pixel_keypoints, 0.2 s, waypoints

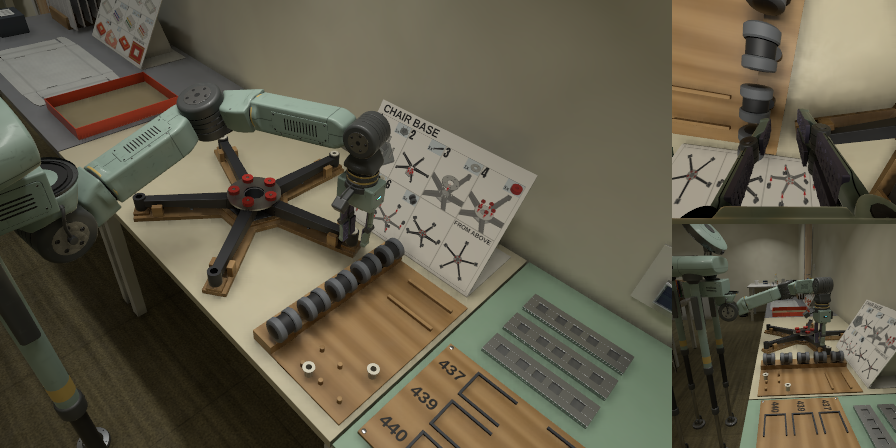R 43 22 1058, -5 75 66, -80 -43 42, 33. Base. Camera 828, 6 -75 -66

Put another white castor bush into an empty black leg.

R522452491 B500500500
